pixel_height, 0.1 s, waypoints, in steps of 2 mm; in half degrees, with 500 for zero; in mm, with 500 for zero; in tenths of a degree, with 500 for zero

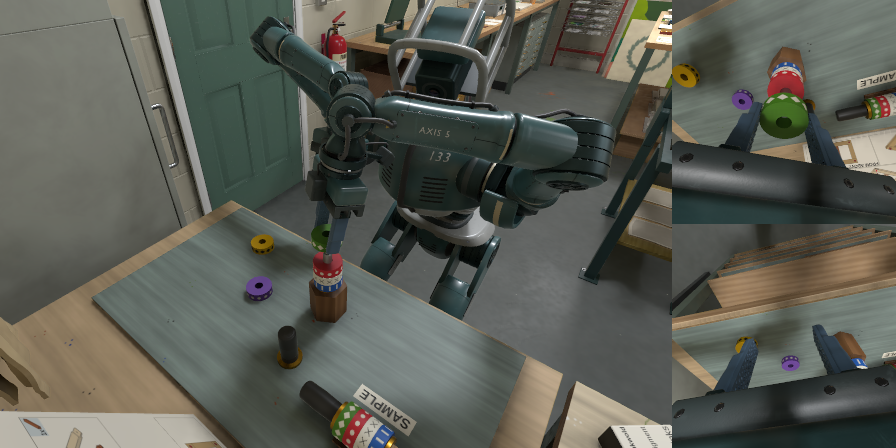R -7 442 690, -15 97 -21, 81 0 -59, 66. L -14 396 478, -17 98 -6, 35 1 -94, 51. Base. Camera 1456, 0 62 79, 100 0 0

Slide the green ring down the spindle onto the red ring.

R331188507501500501500 L326241522500501500494 B500500500
